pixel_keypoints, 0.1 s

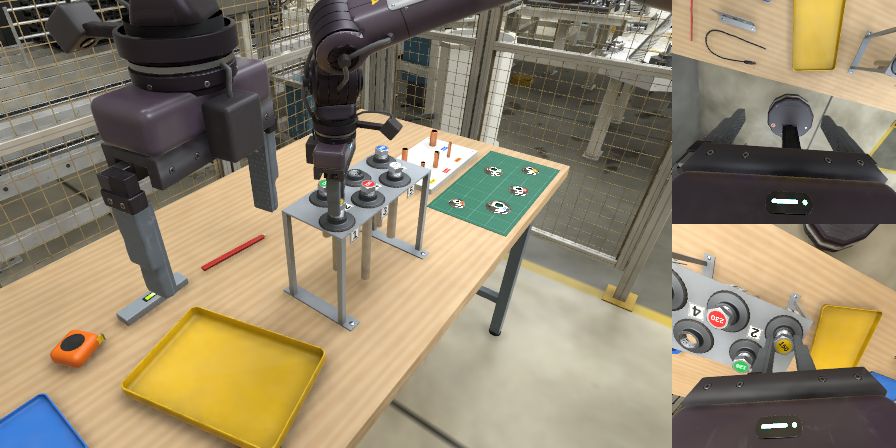R 1 -37 759, 1 81 58, -20 57 -80, 26. L -92 6 350, 2 82 58, 49 -51 71, 110. Camera 663, -2 -81 -58

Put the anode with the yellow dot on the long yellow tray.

R499366496499459483502469509 L352280497433453498319585498
